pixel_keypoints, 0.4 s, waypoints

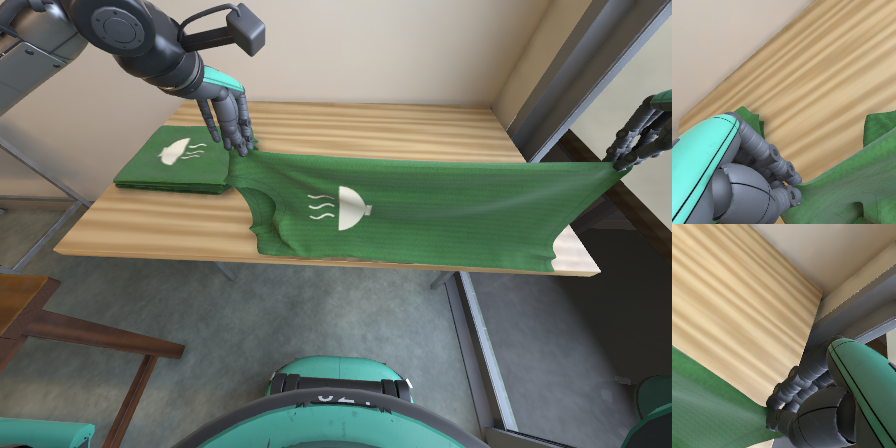R 459 -105 361, 1 60 80, 5 -80 60, 0, tips 15 39 125, 22 53 126, 4 53 126, -13 47 122, -28 49 109. L -160 -135 386, 0 62 78, -4 78 -62, 0, tips 15 -39 125, 21 -52 126, 4 -49 126, -12 -47 121, -28 -49 109. Base. Head 3 46. Camera 1260, -1 -58 -81

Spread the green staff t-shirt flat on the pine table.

R836294632760410598752400595t507546473i497475487m501486492r500500500l500500500 L392280626414392596418383594t507457474i497527486m501514492r500500500 B500500500
